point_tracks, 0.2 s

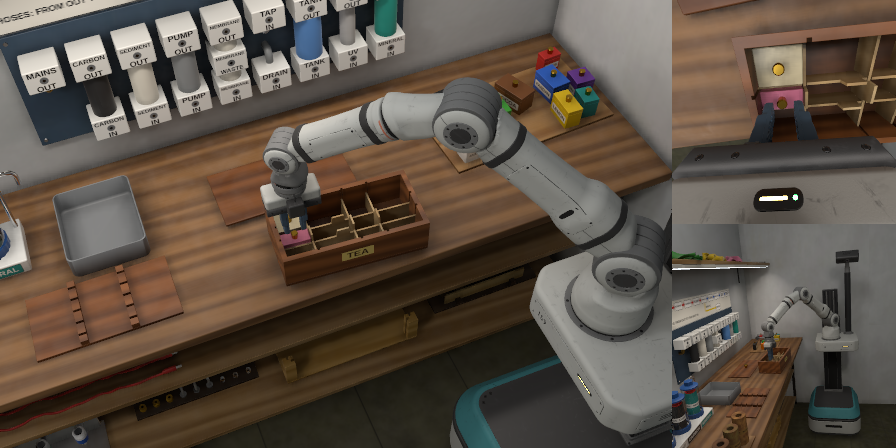R -85 2 1743, 4 62 79, 95 -26 16, 25. Base. Camera 1463, -3 -62 -78
0: (289.0, 186.0, 1.648)
1: (283.2, 226.8, 1.739)
2: (303.9, 221.2, 1.746)
base: (0.000, 0.000, 0.000)

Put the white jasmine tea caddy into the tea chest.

0: (301.4, 168.6, 1.637)
1: (295.0, 210.7, 1.728)
2: (315.8, 205.0, 1.735)
